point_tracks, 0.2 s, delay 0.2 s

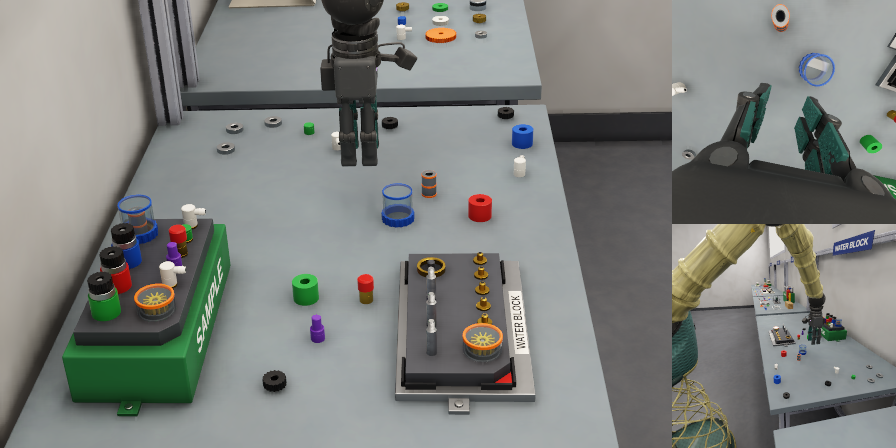R 35 -114 1569, 5 86 52, -7 52 -85, 44. Camera 1684, -5 -85 -52
0: (355.2, 67.5, 1.507)
1: (360.0, 134.5, 1.596)
2: (357.8, 154.6, 1.542)

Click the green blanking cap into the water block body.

0: (327.7, 44.1, 1.613)
1: (333.7, 108.0, 1.703)
2: (330.9, 126.0, 1.648)
